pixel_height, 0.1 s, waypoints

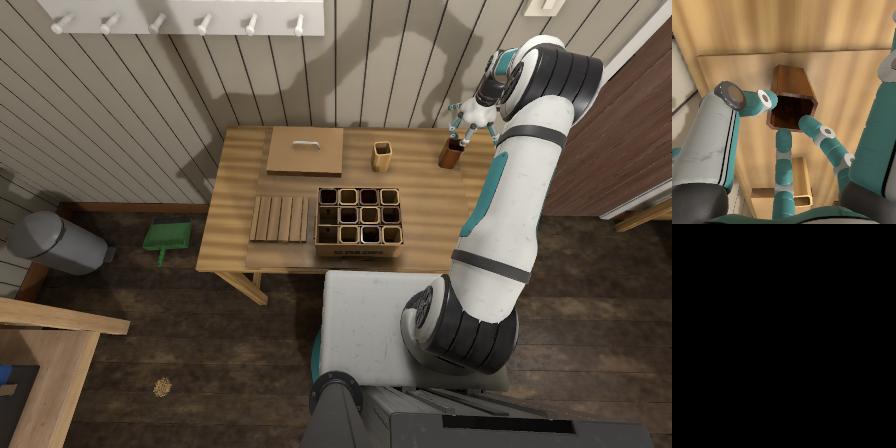R 426 760 673, -1 100 -1, -84 -1 -55, 33, tips 0 -24 146, 113 -37 129, 14 19 146, -15 20 146, -113 -36 129. Base. Camera 903, 0 91 42, 100 0 0

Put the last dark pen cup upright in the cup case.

R464134143501499500499t500500500i500500500m500501500r499500500l500500500 B500500500
